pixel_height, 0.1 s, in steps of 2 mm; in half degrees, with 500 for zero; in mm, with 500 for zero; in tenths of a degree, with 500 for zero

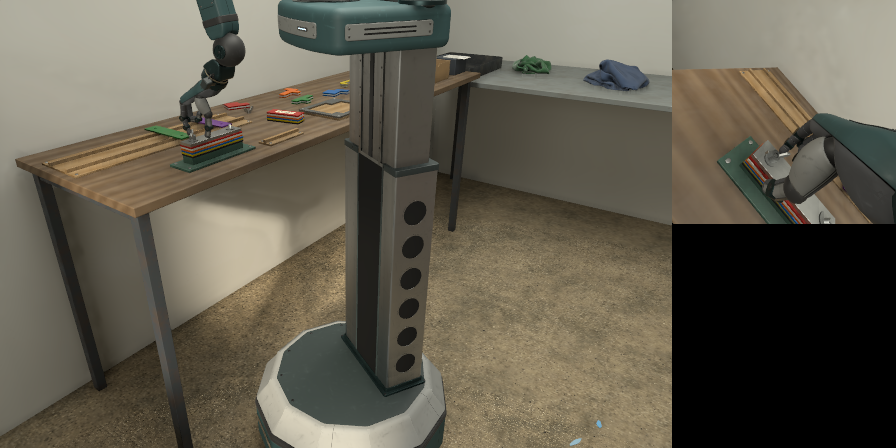R -361 386 1310, 0 100 0, -89 0 45, 27, tips 15 17 124, 16 75 126, 6 43 74. Base. Camera 1325, 0 45 89, 100 1 0

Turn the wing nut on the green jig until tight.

R205130470500503500501t500500500i499502500m500500500 B500500500
